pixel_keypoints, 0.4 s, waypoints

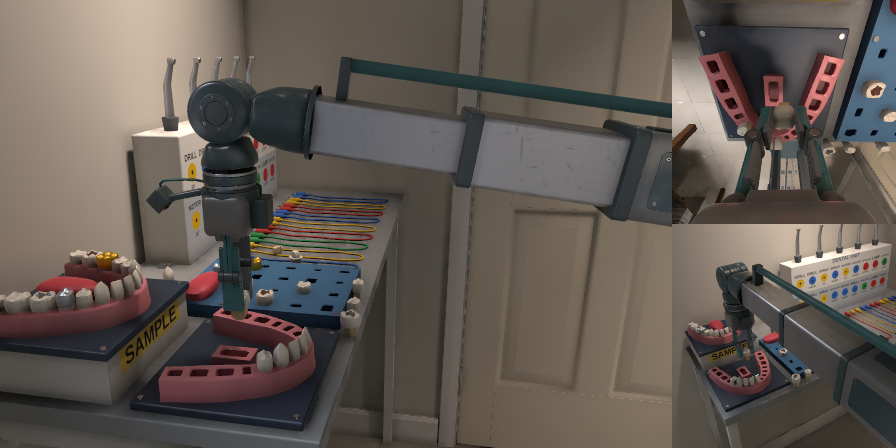R -124 87 701, 1 95 30, 14 -30 94, 25. Base. Camera 1241, -1 -96 -30

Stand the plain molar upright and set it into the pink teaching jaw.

R351512379356676384364650386
